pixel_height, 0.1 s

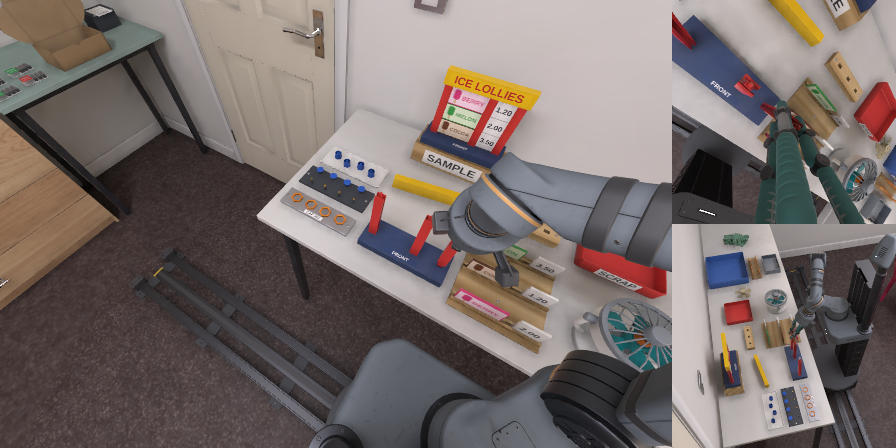R 260 502 294, 23 91 36, 48 -42 77, 25. Base. Camera 670, 0 84 54, 100 0 0

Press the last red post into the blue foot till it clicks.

R459238162499500501475 B500500500
